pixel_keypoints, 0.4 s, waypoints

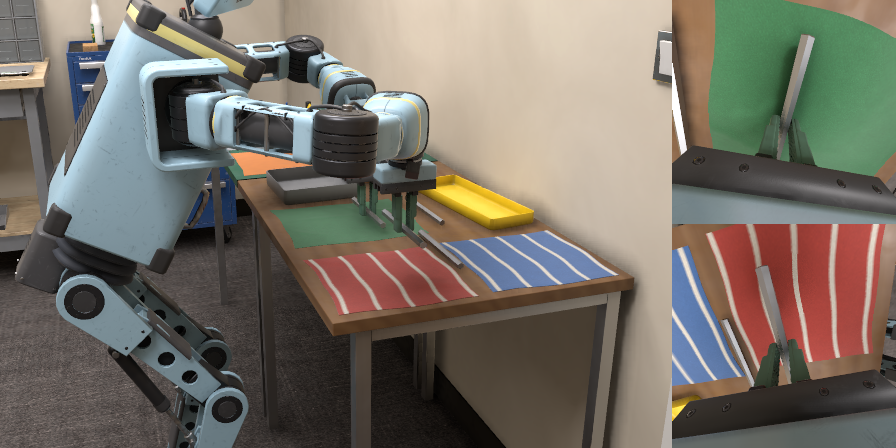R 131 1 1507, 1 94 33, -95 11 -28, 14. L 73 -34 1797, 2 94 34, -95 12 -27, 14. Base. Camera 1381, -1 -94 -34

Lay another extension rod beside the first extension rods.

R568410500573498499559501500 L530404501525479501536478500 B500500500
